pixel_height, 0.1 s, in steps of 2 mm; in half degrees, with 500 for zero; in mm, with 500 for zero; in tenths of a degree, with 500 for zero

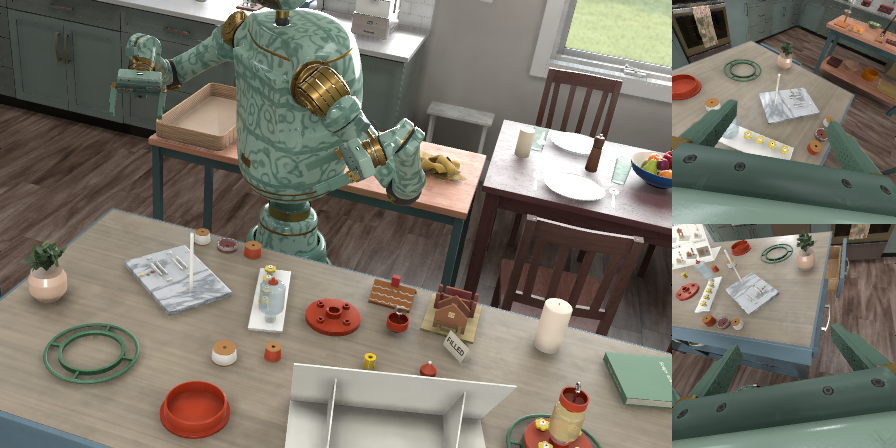R -435 801 1884, 7 54 -84, -100 -1 -9, 110. L 39 747 1505, -88 43 -21, -21 5 98, 110. Base. Camera 1855, 5 50 87, 99 -11 0

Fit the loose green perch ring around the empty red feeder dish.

R135112527 L315176554 B507517438
